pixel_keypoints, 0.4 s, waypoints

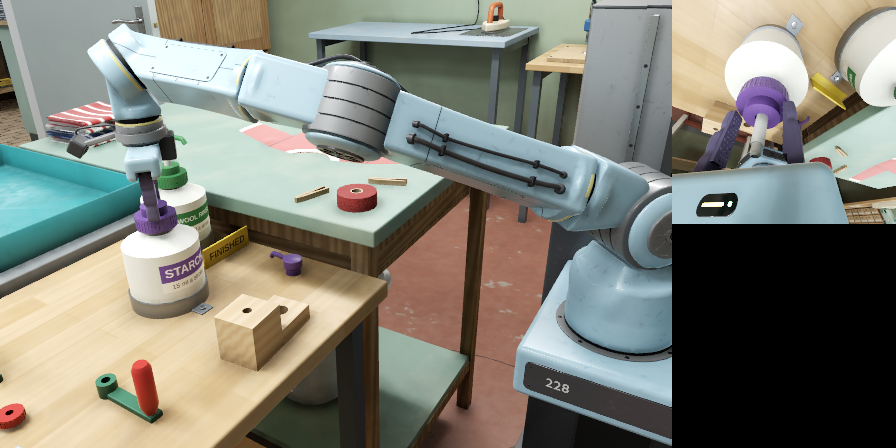R -269 -39 847, 4 90 43, -25 -40 88, 51. Base. Camera 475, -4 -90 -43

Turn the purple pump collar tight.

R290344486325469507287460467 B500500500
